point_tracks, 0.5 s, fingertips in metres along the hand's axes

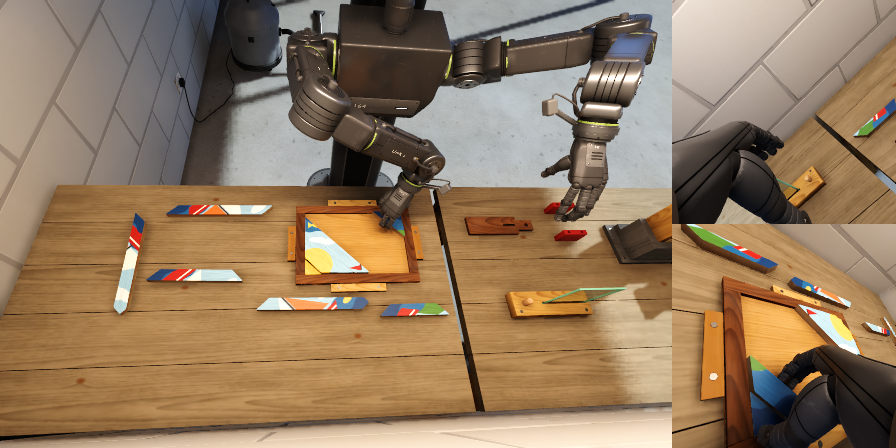R 161 -19 934, 4 33 94, -68 70 -21, 48, tips 12 9 104, 20 69 105, 5 70 105, -8 34 55, -18 32 50. L 419 -57 653, -7 48 88, -1 -88 48, 81, tips 13 10 103, 18 -89 104, 3 -90 105, -11 -90 102, -24 -88 86. Base. Camera 826, 7 -48 -87
0: (399.3, 198.9, 0.820)
1: (401.3, 207.7, 0.941)
2: (385.4, 224.7, 0.926)
3 thumb: (0.012, 0.009, 0.104)
4 index: (0.020, 0.069, 0.105)
5 middle: (0.005, 0.070, 0.105)
6 ring: (-0.008, 0.034, 0.055)
7 little: (-0.018, 0.032, 0.050)
10: (599.4, 152.4, 0.548)
11: (544.6, 172.4, 0.677)
12: (561.0, 216.2, 0.629)
13 thumb: (0.013, 0.010, 0.103)
14 index: (0.018, -0.089, 0.104)
15 middle: (0.003, -0.090, 0.105)
16 ring: (-0.011, -0.090, 0.102)
17 little: (-0.024, -0.088, 0.086)
base: (0.000, 0.000, 0.000)

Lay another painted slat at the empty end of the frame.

0: (397.6, 200.9, 0.817)
1: (399.8, 209.6, 0.937)
2: (384.0, 226.4, 0.923)
3 thumb: (0.012, 0.009, 0.105)
4 index: (0.020, 0.068, 0.105)
5 middle: (0.006, 0.068, 0.105)
6 ring: (-0.008, 0.034, 0.056)
10: (599.3, 152.4, 0.548)
11: (544.6, 172.4, 0.677)
12: (560.9, 216.2, 0.629)
